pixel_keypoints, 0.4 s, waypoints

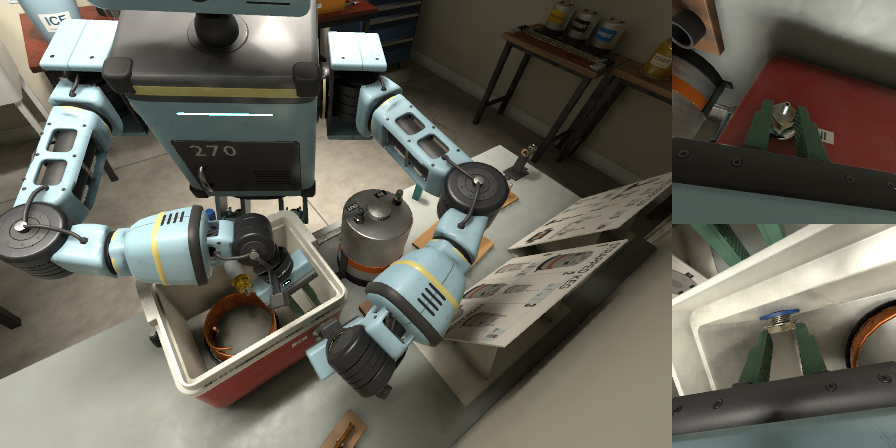R -58 171 686, 40 70 59, -82 56 -11, 28. L -15 225 650, -24 19 95, -84 45 -30, 25. Base. Camera 1542, 6 -65 -76

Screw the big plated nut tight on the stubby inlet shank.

R431585504479612496465630512 L538657573486671496497664512 B499500500
